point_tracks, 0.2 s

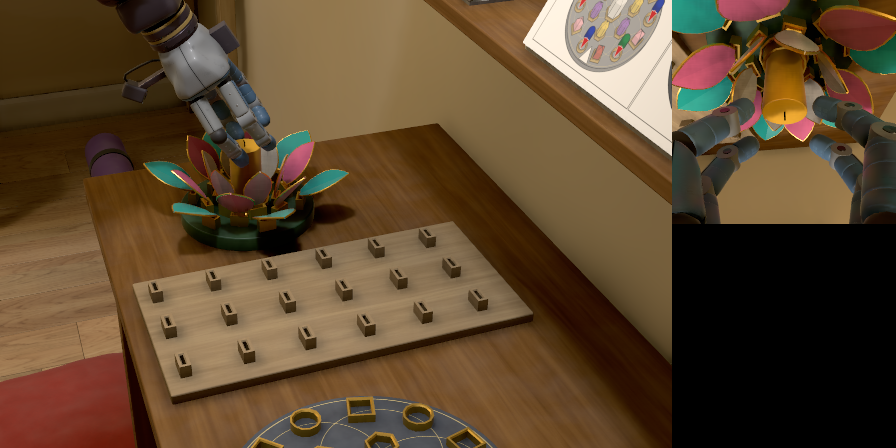R -102 -104 1251, 50 69 52, -16 -51 84, 46, tips 18 -31 146, 18 31 147, -18 30 147, -18 -30 146. Base. Camera 678, 0 -85 -52
0: (191.1, 56.1, 1.189)
1: (251.6, 147.5, 1.224)
2: (246.2, 122.7, 1.279)
3: (0.018, -0.031, 0.146)
4: (0.018, 0.031, 0.147)
5: (-0.018, 0.030, 0.147)
6: (-0.018, -0.030, 0.146)
base: (0.000, 0.000, 0.000)

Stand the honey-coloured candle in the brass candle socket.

0: (167.5, 38.0, 1.171)
1: (229.1, 131.5, 1.206)
2: (224.7, 106.9, 1.261)
4: (0.018, 0.031, 0.146)
5: (-0.018, 0.030, 0.146)
6: (-0.018, -0.030, 0.147)
